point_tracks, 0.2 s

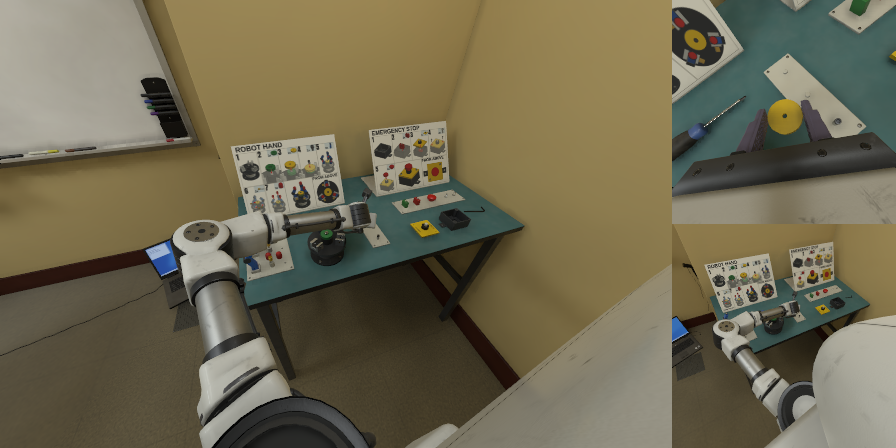R 85 -9 825, 12 6 99, 99 11 -13, 47. Base. Head -26 41. Camera 1453, 0 -76 -65
0: (357.3, 218.0, 0.706)
1: (349.0, 219.6, 0.829)
2: (367.1, 221.5, 0.821)
base: (0.000, 0.000, 0.000)
head: (-0.451, 0.711)

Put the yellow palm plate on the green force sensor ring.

0: (345.8, 217.4, 0.661)
1: (338.7, 219.6, 0.783)
2: (355.0, 220.6, 0.778)
head: (-0.448, 0.712)
